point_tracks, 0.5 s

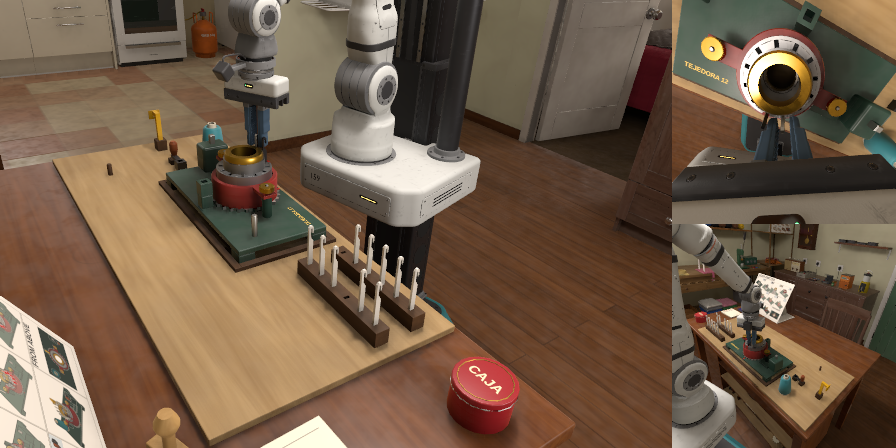R -148 -161 1043, -5 87 49, -90 -25 36, 13. Camera 527, 5 -87 -49
0: (255.1, 74.3, 0.984)
1: (264.0, 139.7, 1.038)
2: (249.2, 136.2, 1.049)

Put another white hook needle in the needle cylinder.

0: (255.4, 52.6, 0.963)
1: (264.5, 120.5, 1.016)
2: (249.3, 117.1, 1.028)
